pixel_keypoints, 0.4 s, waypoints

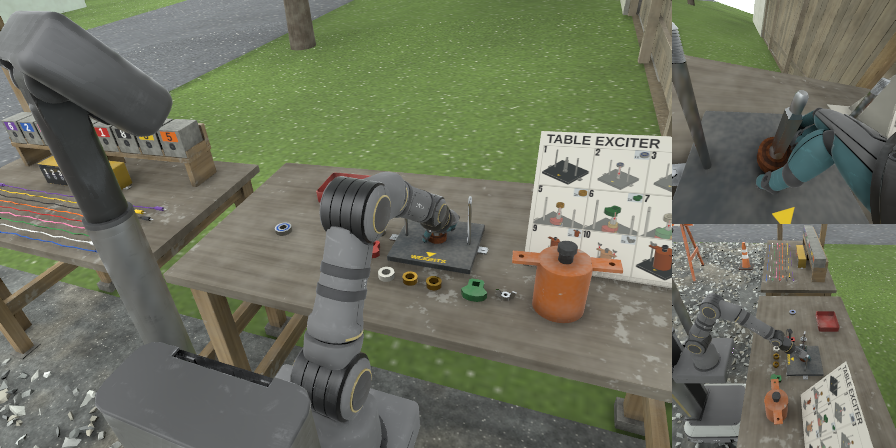R 251 23 1151, -11 55 83, 86 -36 35, 41, tips 13 2 105, 13 76 105, 5 36 62. Base. Camera 1532, -13 -83 -54

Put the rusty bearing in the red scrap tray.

R615473503591521504609508501t500500500i500499500m500500499 B500500500
